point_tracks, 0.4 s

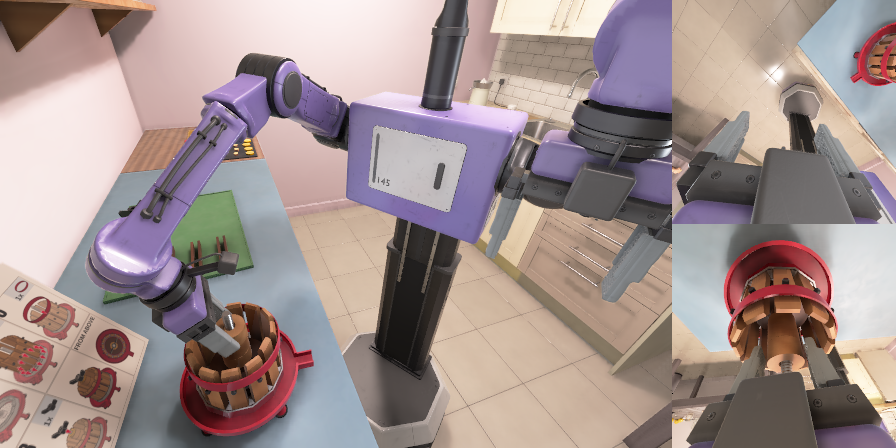R -187 181 508, 32 68 66, -44 -51 74, 58. L 220 39 310, -2 83 56, -81 -34 48, 94. Base. Camera 1468, 2 -83 -56
0: (176.7, 292.3, 0.430)
1: (228.0, 349.2, 0.480)
2: (220.1, 313.4, 0.537)
10: (611.0, 147.4, 0.243)
11: (490.4, 240.5, 0.337)
12: (619.1, 285.1, 0.282)
base: (0.000, 0.000, 0.000)

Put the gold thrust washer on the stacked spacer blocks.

0: (173.0, 280.9, 0.419)
1: (225.0, 340.9, 0.469)
2: (217.4, 305.3, 0.527)
10: (610.7, 147.3, 0.243)
11: (490.2, 240.4, 0.337)
12: (618.9, 285.0, 0.282)
